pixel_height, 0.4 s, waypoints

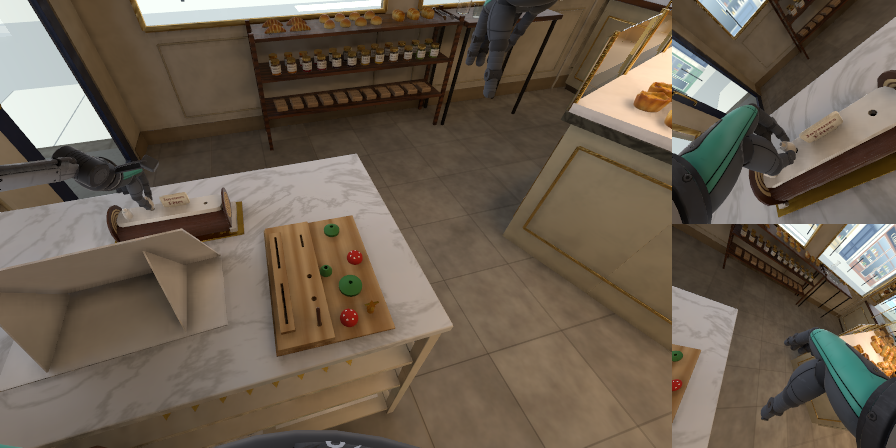R 222 186 485, 0 100 0, 12 0 99, 96, tips 15 -12 123, 21 106 124, 4 106 125, -13 107 122, -28 104 102. L -469 521 555, -2 100 4, 26 5 -97, 4, tips 16 -33 124, 16 -60 125, 7 -45 63, -10 -43 56, -22 -41 51. Base. Camera 626, 0 74 68, 100 0 0

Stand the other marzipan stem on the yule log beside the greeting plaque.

R481071440500500500500 L147202100500500500496t502488497i501511497m500500500r500500500l500500500 B500500500
